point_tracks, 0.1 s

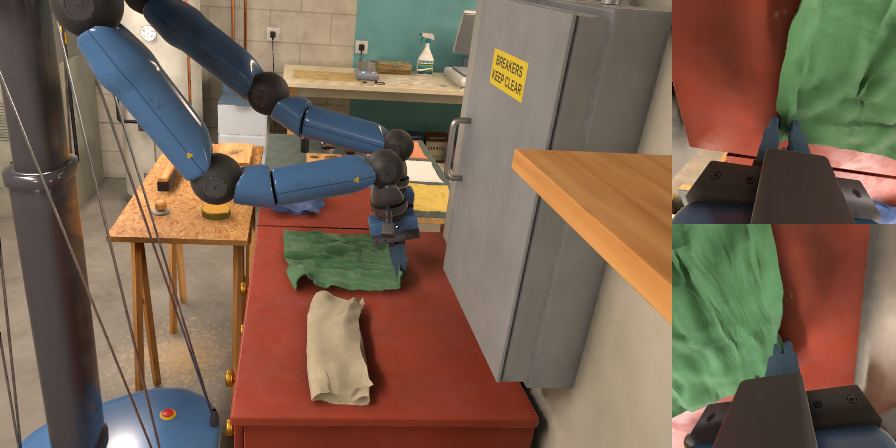R 134 92 1266, 18 89 41, 98 -19 -3, 2. L 125 30 1443, -5 91 41, -100 -3 -6, 16. Base. Camera 1530, 6 -91 -40
0: (390.8, 215.4, 1.217)
1: (394.1, 268.1, 1.266)
2: (404.4, 266.1, 1.266)
10: (391.9, 188.4, 1.394)
11: (380.0, 235.5, 1.442)
12: (395.2, 235.9, 1.444)
base: (0.000, 0.000, 0.000)

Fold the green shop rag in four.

0: (391.6, 215.9, 1.217)
1: (395.1, 268.5, 1.267)
2: (404.6, 266.7, 1.266)
10: (391.8, 190.0, 1.397)
11: (380.7, 237.0, 1.444)
12: (394.3, 237.3, 1.446)
